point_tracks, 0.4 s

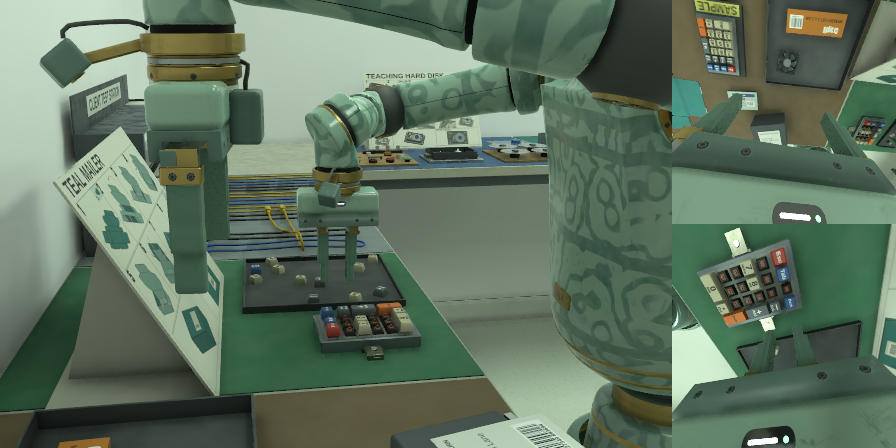R 1 69 984, -1 96 26, -99 2 -10, 25. L -96 17 502, 0 96 27, -3 -27 96, 110. Base. Camera 408, 0 -96 -27
0: (336.4, 189.4, 0.952)
1: (351.3, 270.4, 0.986)
2: (320.2, 271.3, 0.981)
10: (194.7, 79.0, 0.469)
11: (216.0, 221.8, 0.564)
12: (189.0, 276.3, 0.439)
base: (0.000, 0.000, 0.000)

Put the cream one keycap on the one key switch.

0: (308.0, 180.9, 1.052)
1: (322.2, 255.2, 1.084)
2: (293.9, 255.0, 1.083)
10: (194.9, 79.4, 0.469)
11: (216.2, 222.2, 0.564)
12: (189.3, 276.6, 0.439)
